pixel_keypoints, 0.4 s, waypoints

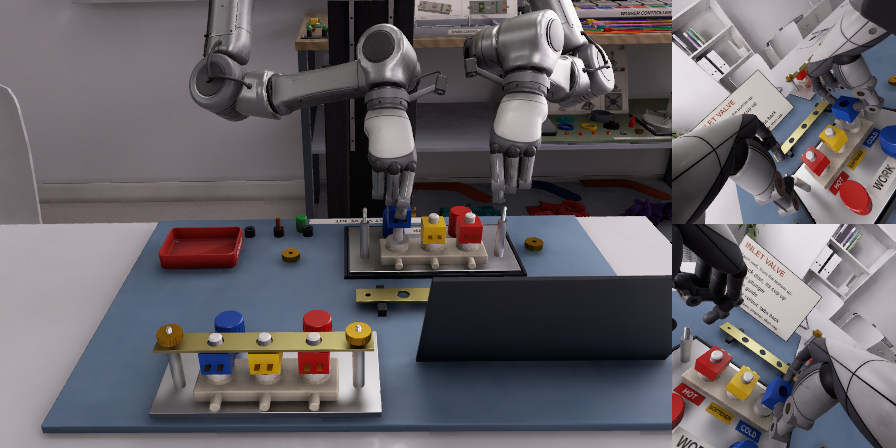R 93 -22 892, 1 87 49, -1 49 -87, 17, tips 16 27 122, 18 73 124, 7 48 68, -12 46 61. L 245 -44 884, 2 87 48, 31 -47 83, 14, tips 16 -29 122, 18 -72 124, 7 -47 79, -11 -43 71. Base. Camera 518, -2 -88 -48

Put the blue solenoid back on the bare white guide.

R561393518558497509559507524t500506499i501494498m500500500r500500500 L670340500661447502660463498i500500500m500499499r500500499 B500500500
